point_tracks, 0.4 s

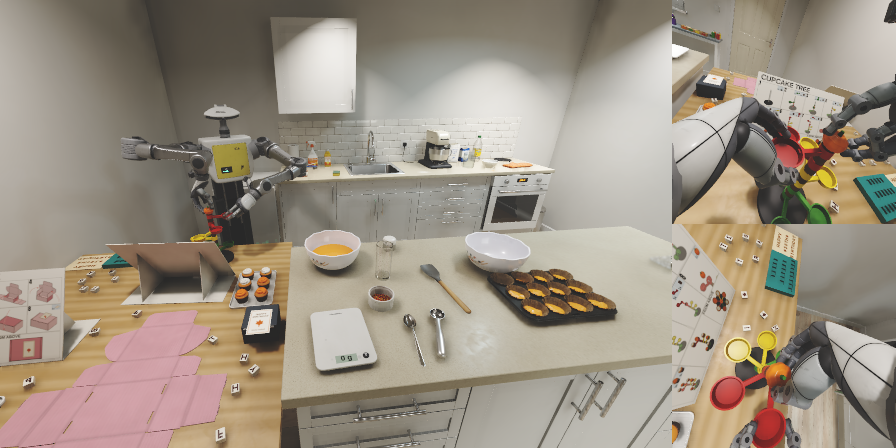R -633 -75 1379, 44 87 24, -84 30 45, 34, tips 14 25 134, 26 75 135, 7 75 135, -11 43 64. L -540 -48 1402, -80 59 12, -16 -40 90, 48, tips 13 -17 134, 26 -79 135, 7 -83 135, -11 -47 60. Base. Camera 779, -1 -91 -41
0: (192.9, 185.9, 1.351)
1: (210.0, 206.1, 1.367)
2: (203.1, 209.6, 1.391)
3: (0.014, 0.025, 0.134)
4: (0.026, 0.075, 0.135)
5: (0.007, 0.075, 0.135)
6: (-0.011, 0.043, 0.064)
10: (245.5, 199.0, 1.388)
11: (228.4, 210.9, 1.433)
12: (225.9, 215.9, 1.371)
13: (0.013, -0.017, 0.134)
14: (0.026, -0.079, 0.135)
15: (0.007, -0.083, 0.135)
16: (-0.011, -0.047, 0.060)
base: (0.000, 0.000, 0.000)

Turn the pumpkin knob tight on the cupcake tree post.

0: (201.6, 184.6, 1.381)
1: (207.2, 207.8, 1.364)
2: (207.1, 208.9, 1.400)
3: (0.015, 0.038, 0.132)
4: (0.025, 0.067, 0.134)
5: (0.007, 0.068, 0.133)
6: (-0.011, 0.044, 0.061)
10: (245.4, 199.0, 1.388)
11: (228.1, 211.4, 1.426)
12: (226.2, 215.4, 1.378)
13: (0.010, -0.028, 0.132)
14: (0.026, -0.077, 0.134)
15: (0.008, -0.074, 0.133)
16: (-0.011, -0.046, 0.061)
